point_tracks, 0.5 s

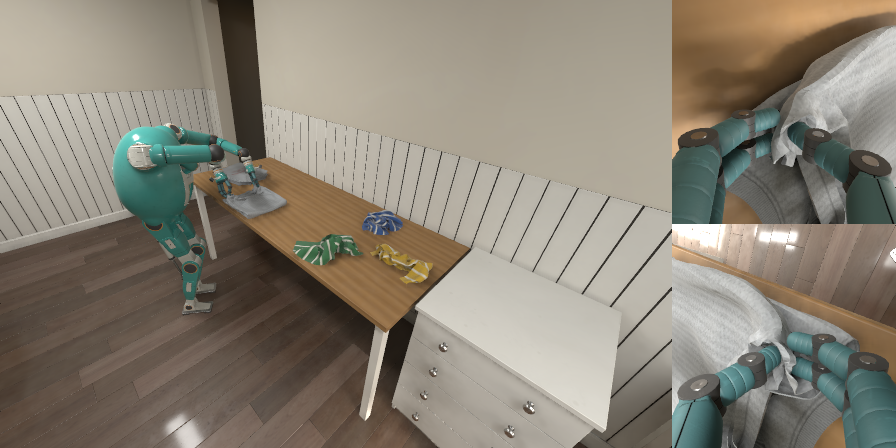R -693 -187 1801, 35 93 11, -82 25 51, 4, tips 0 -10 144, 12 11 145, -12 11 146. L -545 -265 1939, 36 93 12, 34 -1 -94, 6, tips 0 12 144, 12 -11 145, -12 -11 146. Base. Camera 1666, 5 -85 -52
0: (219.9, 176.3, 1.788)
1: (228.4, 193.4, 1.795)
2: (226.1, 194.6, 1.807)
3: (0.000, -0.010, 0.144)
4: (0.012, 0.011, 0.145)
5: (-0.012, 0.011, 0.146)
10: (249.5, 168.2, 1.925)
11: (256.4, 184.4, 1.927)
12: (256.1, 184.9, 1.951)
13: (0.000, 0.012, 0.144)
14: (0.012, -0.011, 0.145)
15: (-0.012, -0.011, 0.146)
base: (0.000, 0.000, 0.000)

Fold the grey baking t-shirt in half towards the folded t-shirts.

0: (219.3, 175.7, 1.787)
1: (229.0, 192.5, 1.791)
2: (224.1, 194.6, 1.816)
3: (0.000, -0.025, 0.146)
4: (0.012, 0.024, 0.147)
5: (-0.012, 0.024, 0.147)
10: (249.4, 167.6, 1.927)
11: (256.2, 183.8, 1.921)
12: (255.5, 184.6, 1.969)
13: (0.000, 0.025, 0.146)
14: (0.012, -0.024, 0.147)
15: (-0.012, -0.024, 0.147)
